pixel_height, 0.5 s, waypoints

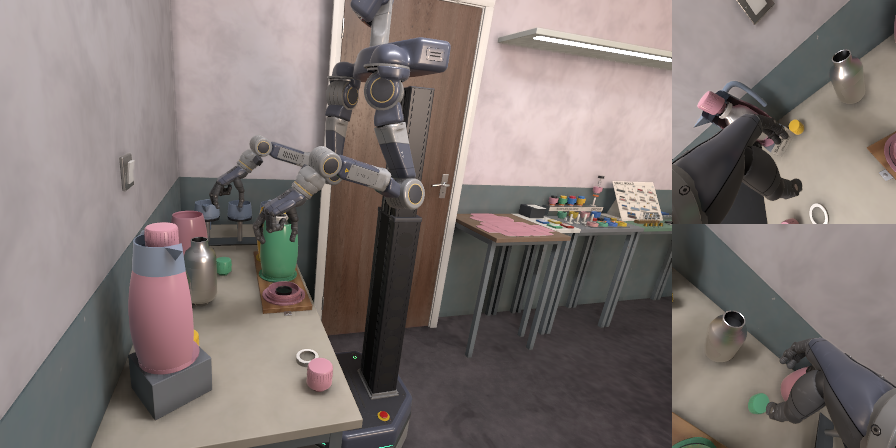R -356 332 1245, 1 100 0, -93 1 -38, 62, tips 15 8 125, 24 85 125, 6 86 125, -10 40 66, -21 39 60. L -132 323 907, 0 100 0, 96 0 27, 64, tips 15 -7 124, 24 -86 125, 7 -86 125, -10 -40 66, -21 -39 60. Base. Camera 635, 2 29 96, 100 -8 0

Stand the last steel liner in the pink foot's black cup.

R199231252500454501501t500501500i500500500m500499500r499500500l500500500 L276237312500500500501t500500500i500500500m500501500r500500500l500500500 B500500500
